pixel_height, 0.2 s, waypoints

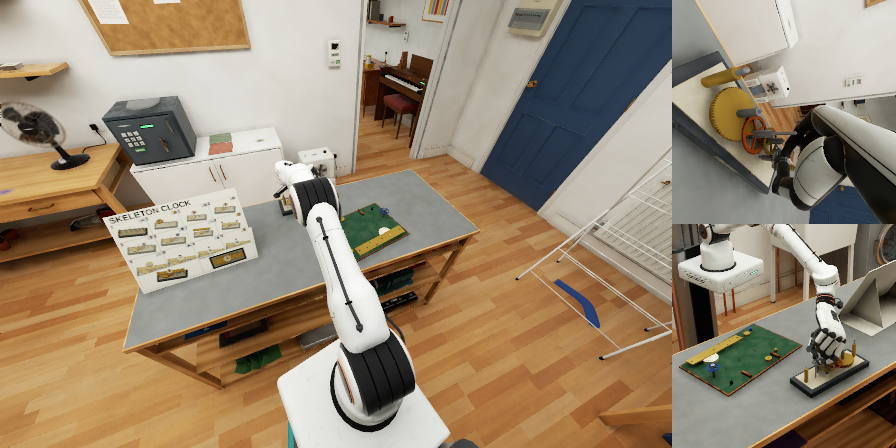R -94 706 922, 59 79 16, -26 0 97, 0, tips 24 51 154, 26 80 157, 10 64 89, -14 60 80, -31 60 72. Camera 783, 0 72 70, 100 0 0

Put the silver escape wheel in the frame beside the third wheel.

R317192067t501504498i500496498m500500500r500500500l501499500
